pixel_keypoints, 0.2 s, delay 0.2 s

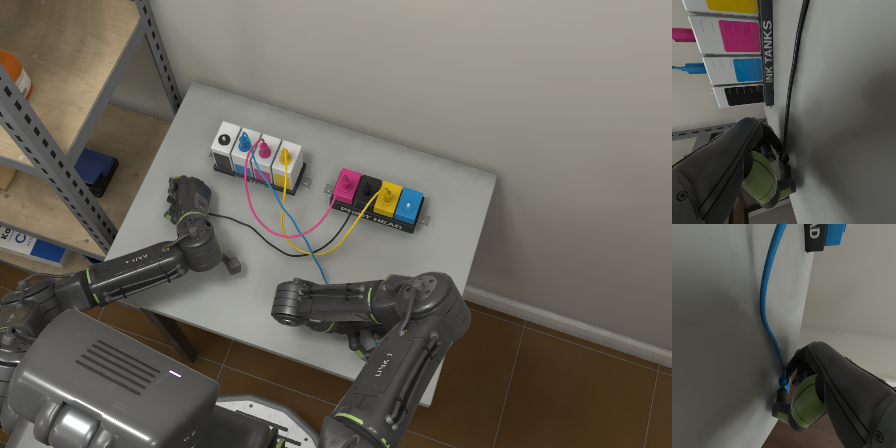R 91 238 1389, 45 82 36, 81 -54 23, 4, tips 17 31 107, 19 59 108, 7 43 74, -10 40 66, -21 39 60. L -325 -48 1500, -71 -6 70, -41 84 -35, 5, tips 17 -31 107, 18 -58 108, 7 -44 74, -10 -40 66, -22 -39 59. Base. Camera 1378, 1 -38 -93

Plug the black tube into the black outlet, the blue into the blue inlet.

R520610496544691496552682495t502515491i503484490m500500497r500500497l501500497 L372462495335466496339453494t501494496i501508496m500500497r500500497l501499497 B500500500
